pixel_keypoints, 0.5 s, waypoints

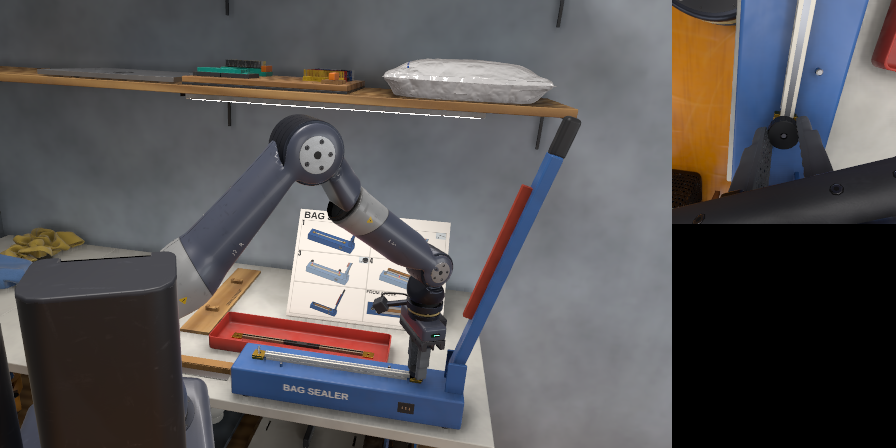R 163 288 1012, -5 95 31, -27 -32 91, 26. Base. Camera 685, 5 -95 -32

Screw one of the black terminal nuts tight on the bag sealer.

R586632501576714515583710486 B500500500
